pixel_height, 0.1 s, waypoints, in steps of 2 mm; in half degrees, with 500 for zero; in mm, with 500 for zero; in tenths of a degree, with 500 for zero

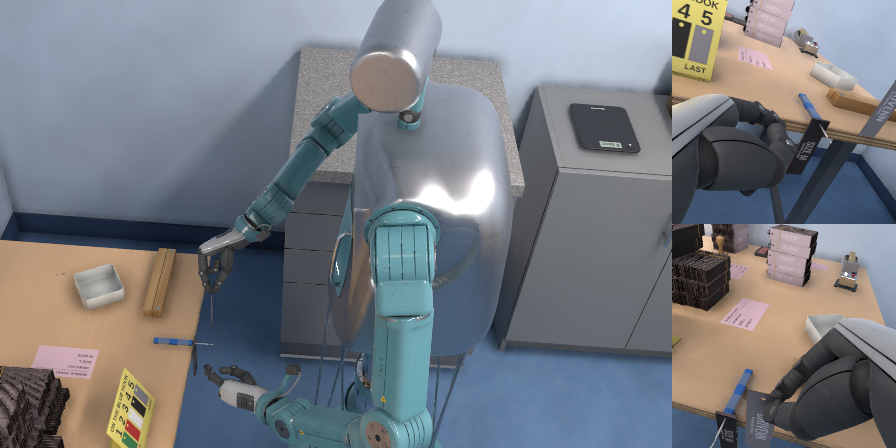R -167 1347 1242, -8 84 -53, -99 0 15, 0, tips 15 42 124, 17 53 125, 7 45 62. L -102 1458 1105, -10 47 88, 99 1 11, 0, tips 33 -78 95, 29 -110 121, 5 -40 64. Base. Camera 2210, 5 68 73, 100 -7 0

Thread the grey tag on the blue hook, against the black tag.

R218310410498500501500t501507497i501491497m500500500 L237372376t501500501i500501501m500501501 B500500500
